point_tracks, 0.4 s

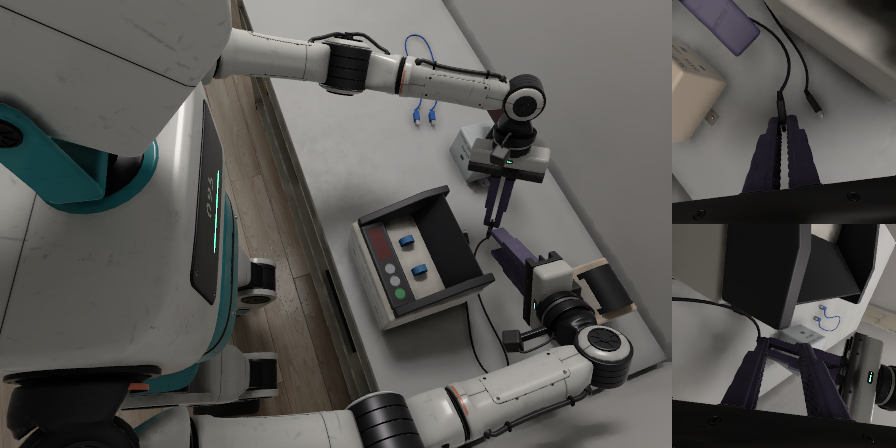R 302 38 726, -15 -51 85, -22 -82 -53, 36. L 323 -10 814, 6 76 65, -90 -23 36, 8. Base. Camera 797, 6 -41 -91
0: (537.2, 285.8, 0.625)
1: (499.2, 255.2, 0.741)
2: (499.2, 231.4, 0.711)
10: (504.3, 168.7, 0.737)
11: (484.9, 216.5, 0.820)
12: (499.0, 219.5, 0.809)
base: (0.000, 0.000, 0.000)

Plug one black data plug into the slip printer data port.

0: (537.3, 284.9, 0.625)
1: (499.2, 254.5, 0.742)
2: (499.2, 230.6, 0.712)
10: (506.4, 163.9, 0.728)
11: (489.9, 216.5, 0.801)
12: (499.6, 219.9, 0.790)
